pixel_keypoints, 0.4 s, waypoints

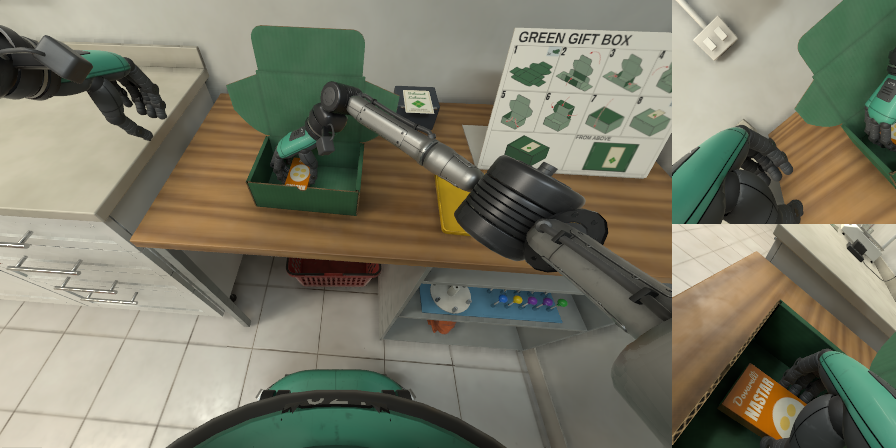R -93 -110 630, 1 58 82, -99 -9 7, 51, tips 15 13 124, 21 79 126, 4 79 125, -13 78 121, -28 76 109. L -296 -163 416, 3 38 92, -15 92 -37, 29, tips 15 -25 124, 21 -68 126, 4 -69 125, -12 -70 122, -27 -71 109. Base. Head 0 49. Camera 480, 0 -57 -82

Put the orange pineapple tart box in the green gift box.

R455370506473433506450431504t500499500i500499500m500499500r500499500l500500500 L245233500307366498322327502t500500500i500500500m500500499r500499500l500500500 B500501500
